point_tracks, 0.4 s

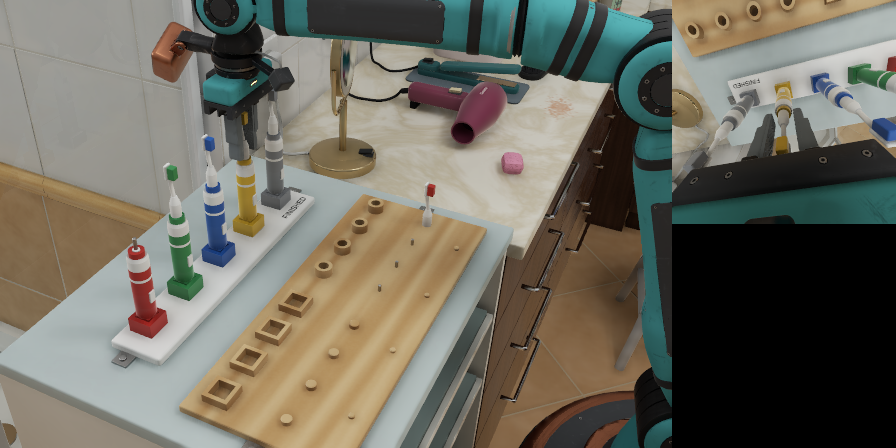R -137 -115 1168, -1 81 58, -45 52 -73, 27. Camera 735, 1 -82 -58
0: (236.9, 69.4, 1.098)
1: (250.5, 138.0, 1.185)
2: (233.5, 152.1, 1.151)

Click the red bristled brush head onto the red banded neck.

0: (234.9, 20.1, 1.057)
1: (249.0, 94.8, 1.144)
2: (231.4, 108.2, 1.110)
